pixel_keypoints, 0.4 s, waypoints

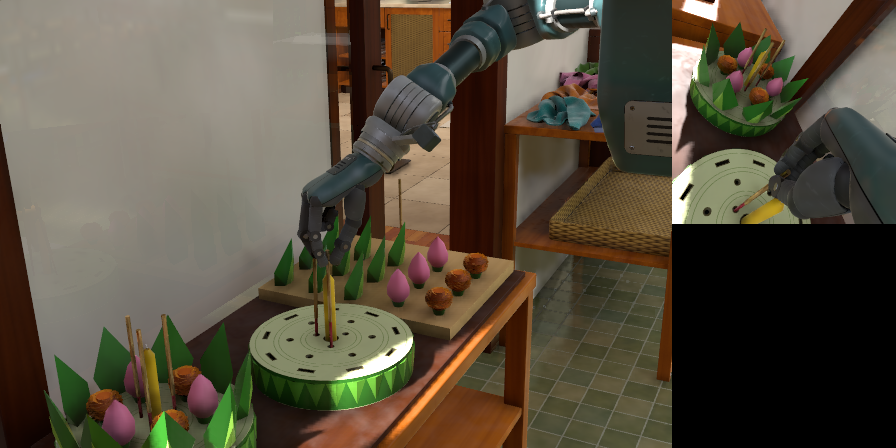R -5 43 1103, -5 98 21, -94 3 -35, 0, tips 16 43 123, 16 60 126, 4 52 124, -10 40 66, -21 39 59. Base. Camera 601, -4 -94 -34

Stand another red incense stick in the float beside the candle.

R500422503504554503487555502t500502499i500499500m500500499r500500500l500500500 B500500500
